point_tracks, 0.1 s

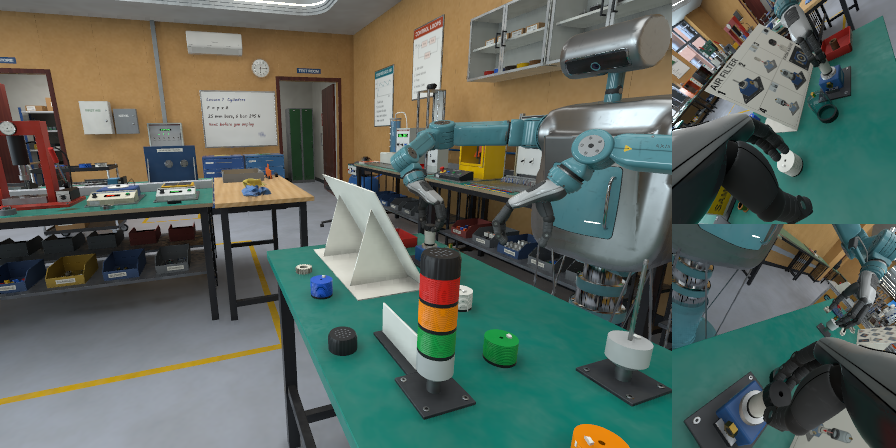R 285 6 1089, 1 97 26, 53 21 -82, 29, tips 15 26 124, 24 69 125, 6 69 125. L 413 34 792, 2 97 25, 89 10 -45, 60, tips 15 -9 124, 21 -84 125, 4 -84 125. Base. Camera 398, -2 -97 -25
0: (431.0, 185.7, 1.059)
1: (423.0, 223.2, 1.109)
2: (435.0, 226.6, 1.070)
3: (0.015, 0.026, 0.124)
4: (0.024, 0.069, 0.125)
5: (0.006, 0.069, 0.125)
10: (528.2, 184.2, 0.762)
11: (542.6, 240.4, 0.774)
12: (501.9, 236.1, 0.810)
13: (0.015, -0.009, 0.124)
14: (0.021, -0.084, 0.125)
15: (0.004, -0.084, 0.125)
base: (0.000, 0.000, 0.000)

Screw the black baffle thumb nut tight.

0: (430.9, 185.6, 1.059)
1: (427.0, 223.5, 1.105)
2: (430.9, 226.3, 1.072)
3: (0.017, 0.040, 0.121)
4: (0.023, 0.062, 0.123)
5: (0.006, 0.063, 0.123)
10: (528.0, 184.3, 0.762)
11: (542.5, 240.5, 0.774)
12: (501.7, 236.2, 0.810)
14: (0.021, -0.083, 0.125)
